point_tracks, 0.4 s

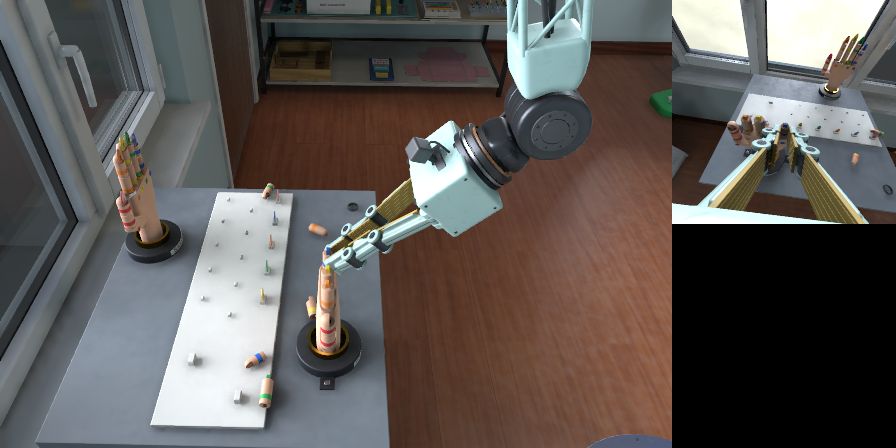R 10 45 798, -71 52 47, 0 -67 74, 14. Base. Camera 1544, 1 -74 -67
0: (403.8, 210.2, 0.741)
1: (341.9, 261.4, 0.785)
2: (341.6, 245.0, 0.810)
base: (0.000, 0.000, 0.000)

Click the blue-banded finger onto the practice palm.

0: (401.6, 213.0, 0.745)
1: (340.5, 260.6, 0.794)
2: (340.4, 251.0, 0.809)
